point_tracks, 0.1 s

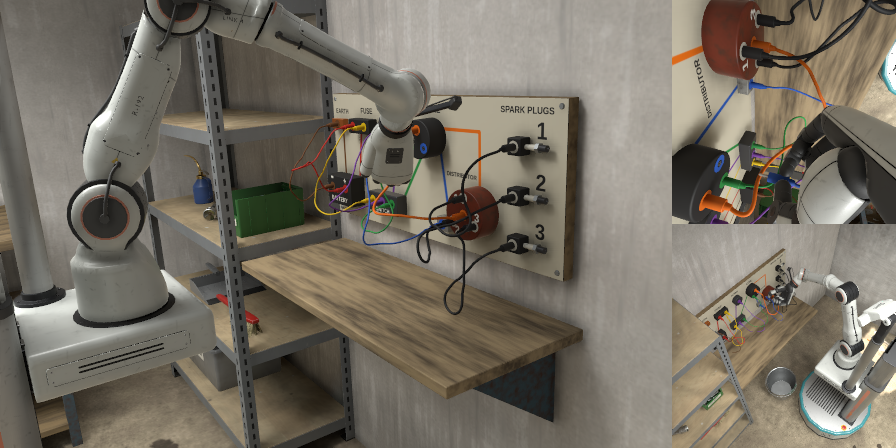R 122 -160 1379, -8 -22 97, 0 97 22, 0, tips 24 52 154, 27 78 156, 9 64 89, -14 60 80, -31 59 73. Base. Camera 1315, -7 -96 -26
0: (398.3, 159.0, 1.262)
1: (388.9, 148.2, 1.377)
2: (388.8, 157.0, 1.381)
3: (0.024, 0.052, 0.154)
4: (0.027, 0.078, 0.156)
5: (0.009, 0.064, 0.089)
6: (-0.014, 0.060, 0.080)
7: (-0.031, 0.059, 0.073)
base: (0.000, 0.000, 0.000)

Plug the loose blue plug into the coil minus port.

0: (399.0, 159.3, 1.265)
1: (390.6, 148.4, 1.379)
2: (390.5, 157.3, 1.384)
3: (0.028, 0.077, 0.141)
4: (0.031, 0.054, 0.141)
5: (0.009, 0.063, 0.090)
6: (-0.014, 0.060, 0.079)
7: (-0.030, 0.059, 0.073)
